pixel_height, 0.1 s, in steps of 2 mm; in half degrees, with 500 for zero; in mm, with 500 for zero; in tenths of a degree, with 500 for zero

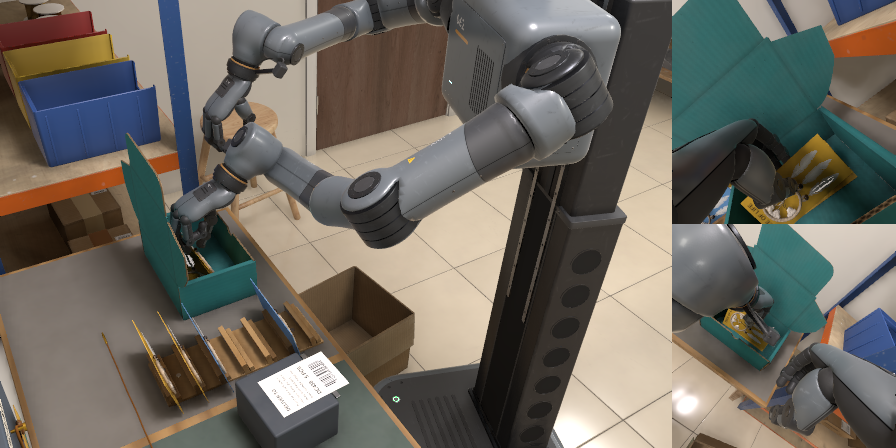R -182 699 1209, 18 98 11, -83 21 -51, 26, tips 17 26 124, 25 68 124, 6 68 124, -15 69 121. L -249 799 1009, -11 99 -7, 85 13 51, 15, tips 17 -30 123, 25 -61 124, 6 -61 124, -13 -41 61. Base. Camera 1677, 2 60 80, 100 -3 0

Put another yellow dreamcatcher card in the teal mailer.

R236142490500500500501t500500500i500500500m500500500r500500500 L191233453502500497499t500499500i500499501m500499500r500501505 B500500500
